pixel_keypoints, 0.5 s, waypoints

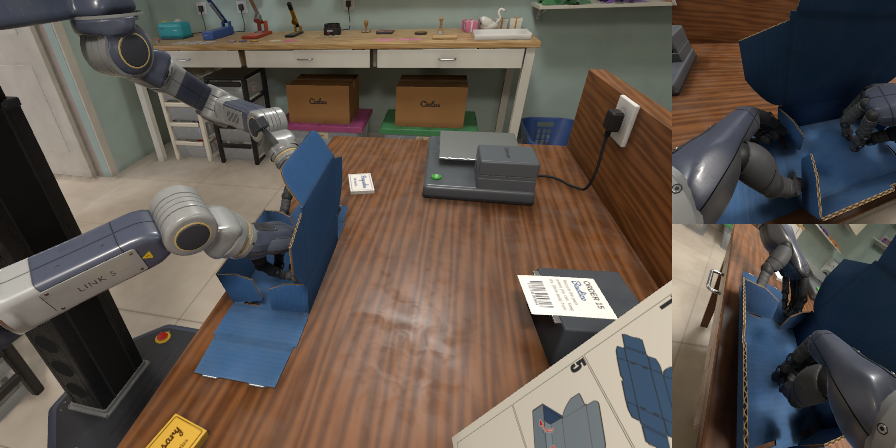R -94 84 677, 16 76 63, 64 -56 52, 0, tips 12 44 120, 23 45 124, 2 50 124, -13 51 122, -27 53 109. L -61 -2 774, -11 99 -11, -97 -8 21, 67, tips 15 -6 124, 20 -88 126, 4 -88 126, -12 -88 121, -28 -90 109. Base. Camera 448, -4 -84 -54

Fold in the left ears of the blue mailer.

R428503511440586508448575509t499496501i502507502m499502503r500501500l500501500 L475424451448513450488518451t501499500i502502500m500500500r500500500l500499500 B500500500
